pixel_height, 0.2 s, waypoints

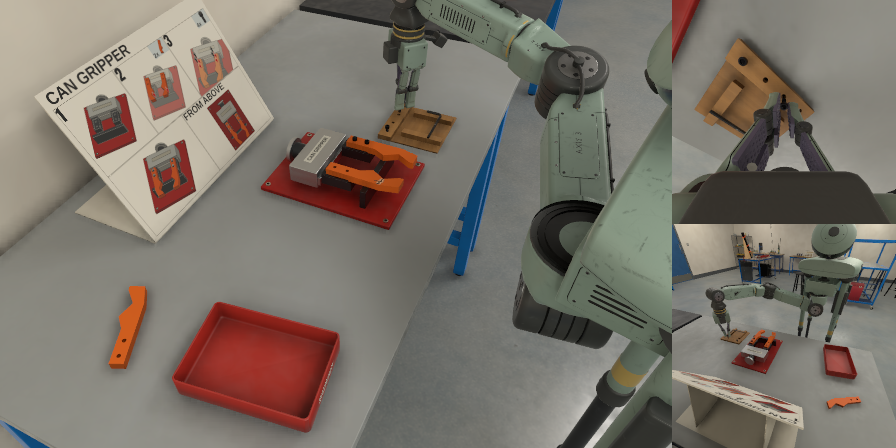R 136 662 1041, 0 100 0, -32 0 95, 9. Base. Camera 712, -1 71 70, 100 2 0

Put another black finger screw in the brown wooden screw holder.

R401100046500500500498
